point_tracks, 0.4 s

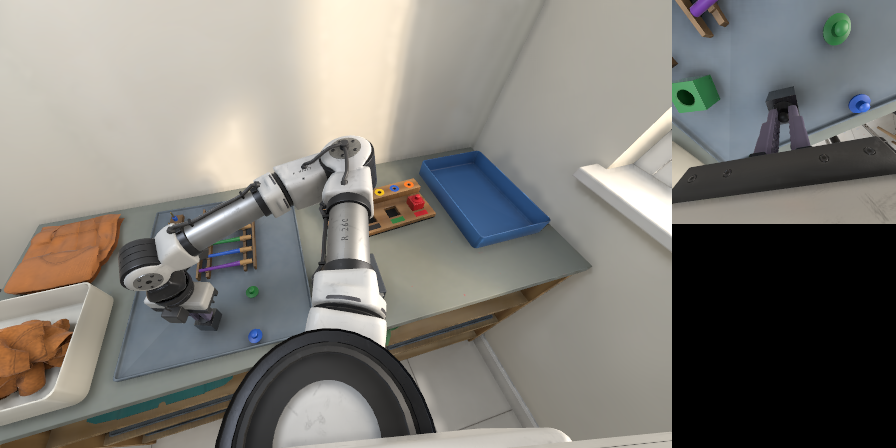R -302 204 579, -1 63 78, 100 3 -2, 14. Base. Camera 1462, 0 -63 -78
0: (176.1, 290.9, 0.486)
1: (193.9, 313.0, 0.580)
2: (208.7, 313.6, 0.579)
base: (0.000, 0.000, 0.000)

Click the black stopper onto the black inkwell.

0: (175.5, 290.3, 0.484)
1: (196.4, 312.7, 0.577)
2: (205.3, 313.1, 0.577)
